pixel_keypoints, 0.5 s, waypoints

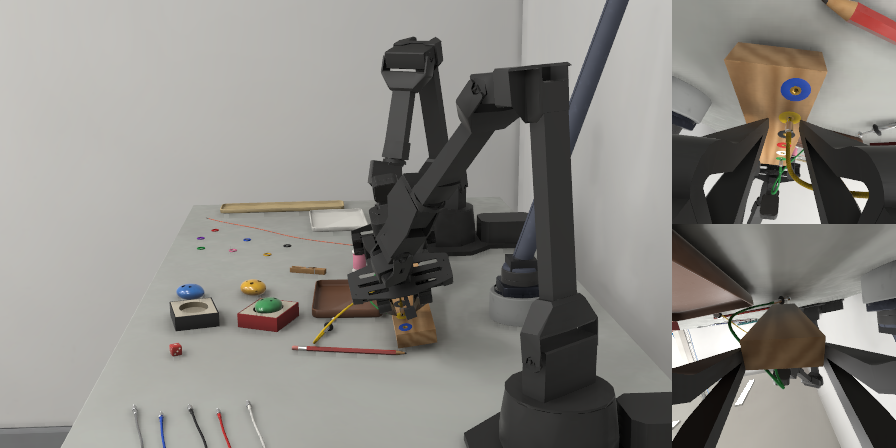R 109 63 1615, 5 41 -91, 99 -16 -2, 60. L 105 127 1438, 12 48 87, -98 21 2, 28. Camera 527, -2 -97 -24

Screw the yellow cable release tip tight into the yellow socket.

R555509500540558500583547500 L569530520558623496580606508
